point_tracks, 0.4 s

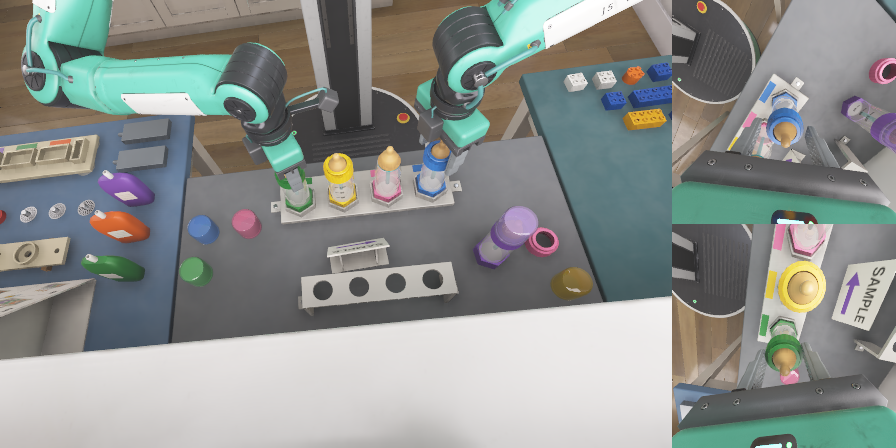R -82 -92 635, 10 38 92, 46 80 -38, 51. L 175 -122 616, 9 39 92, 48 79 -39, 65. Base. Camera 672, -9 -38 -92
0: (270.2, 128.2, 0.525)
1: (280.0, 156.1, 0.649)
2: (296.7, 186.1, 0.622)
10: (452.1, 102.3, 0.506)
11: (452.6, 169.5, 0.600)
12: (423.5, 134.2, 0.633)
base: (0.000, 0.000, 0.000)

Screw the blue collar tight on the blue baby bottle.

0: (270.8, 129.0, 0.525)
1: (280.1, 153.8, 0.652)
2: (297.8, 189.9, 0.619)
10: (451.9, 102.4, 0.507)
11: (459.5, 163.7, 0.603)
12: (416.8, 139.6, 0.630)
